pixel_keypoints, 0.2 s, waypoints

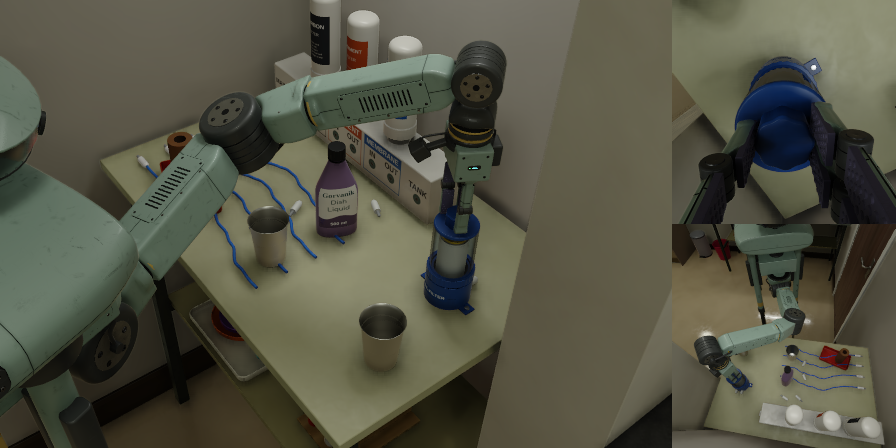R 188 -17 1187, -1 74 67, -10 -67 74, 36. Base. Camera 963, 0 -74 -67

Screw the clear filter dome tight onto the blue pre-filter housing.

R629388501633501499609462503 B500500500
